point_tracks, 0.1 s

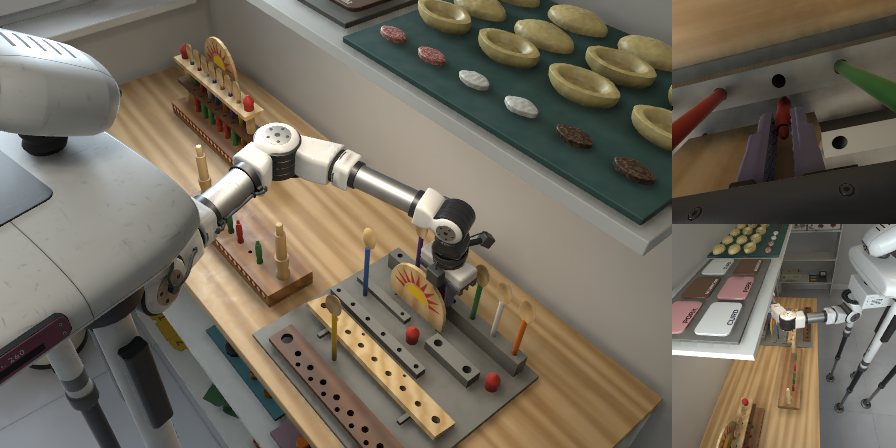R 225 150 1311, 5 69 72, 61 54 -57, 14. Base. Camera 1101, 0 -72 -69
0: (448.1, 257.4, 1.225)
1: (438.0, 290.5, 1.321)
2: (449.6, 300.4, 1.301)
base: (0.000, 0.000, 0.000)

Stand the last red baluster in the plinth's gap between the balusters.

0: (449.9, 247.6, 1.205)
1: (441.8, 283.8, 1.297)
2: (449.0, 289.8, 1.286)
